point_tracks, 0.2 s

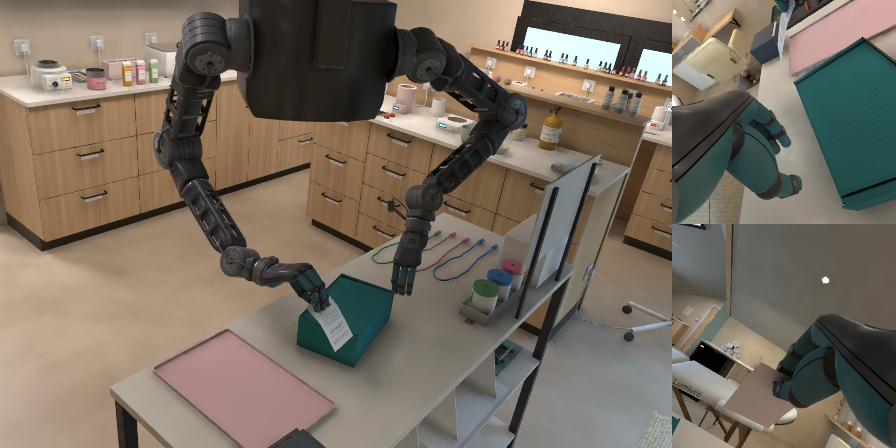R -31 173 1253, 63 76 -13, 55 -56 -62, 0, tips 15 41 124, 21 52 125, 4 53 125, -12 52 121. L 162 150 1445, -5 88 47, 32 -43 84, 36, tips 15 -21 125, 21 -72 126, 4 -72 125, -12 -73 121. Base. Camera 1770, 11 -89 -45
0: (286.4, 260.3, 1.269)
1: (318.4, 305.1, 1.259)
2: (323.3, 300.7, 1.246)
3: (0.015, 0.041, 0.124)
4: (0.021, 0.052, 0.125)
5: (0.004, 0.053, 0.125)
6: (-0.012, 0.052, 0.121)
10: (404.7, 241.5, 1.389)
11: (402.3, 277.4, 1.468)
12: (397.1, 289.0, 1.421)
13: (0.015, -0.021, 0.125)
14: (0.021, -0.072, 0.126)
15: (0.004, -0.072, 0.125)
16: (-0.012, -0.073, 0.121)
base: (0.000, 0.000, 0.000)

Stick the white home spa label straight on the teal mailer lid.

0: (295.2, 249.5, 1.309)
1: (327.1, 292.3, 1.302)
2: (332.0, 287.8, 1.290)
3: (0.016, 0.049, 0.121)
4: (0.020, 0.045, 0.122)
5: (0.004, 0.051, 0.124)
6: (-0.012, 0.051, 0.120)
10: (404.7, 241.5, 1.389)
11: (402.2, 277.4, 1.469)
12: (397.1, 289.0, 1.421)
16: (-0.012, -0.072, 0.121)
